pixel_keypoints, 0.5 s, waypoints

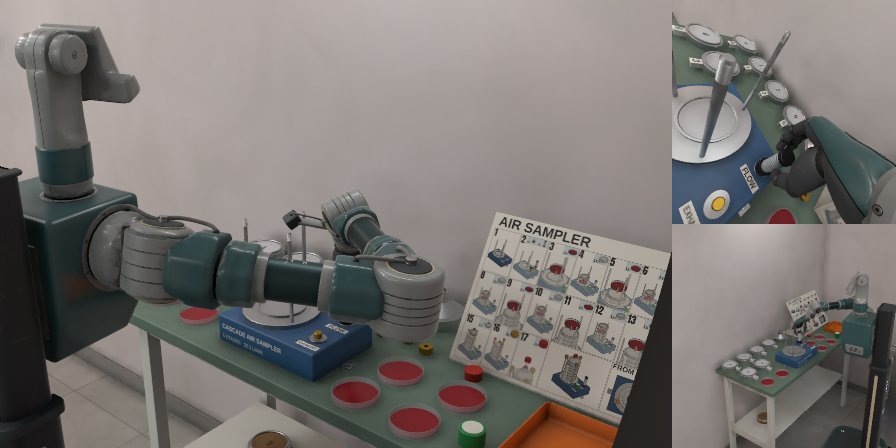R 21 124 1482, -1 93 37, 18 -36 91, 27, tips 15 26 124, 24 68 125, 6 68 125, -10 42 58, -22 41 52. Base. Camera 772, -1 -94 -35

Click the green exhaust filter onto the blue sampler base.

R510392462507493458512476468t500492501i500508500m500508500r500498508l500498507 B500500500
